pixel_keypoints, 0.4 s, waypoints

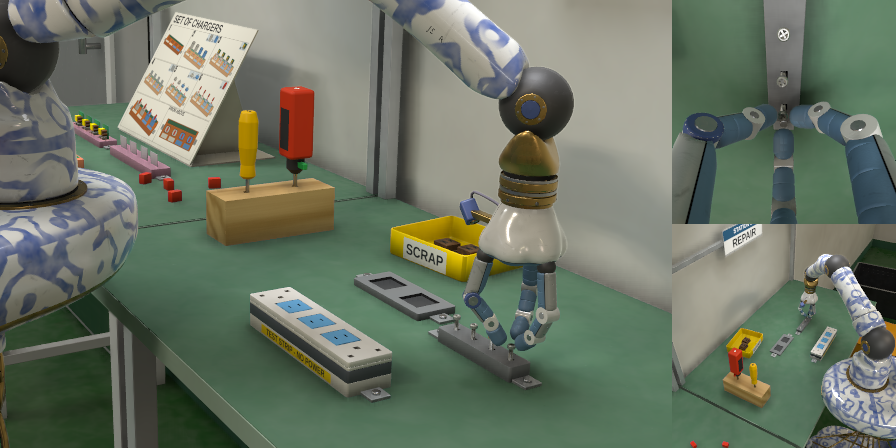R 193 119 1088, -4 96 29, 100 3 4, 13, tips 0 -15 145, 12 7 145, -13 7 145. Base. Camera 467, 3 -96 -28

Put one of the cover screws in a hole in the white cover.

R685522502657679502694681502t500497501i504502502m497502502
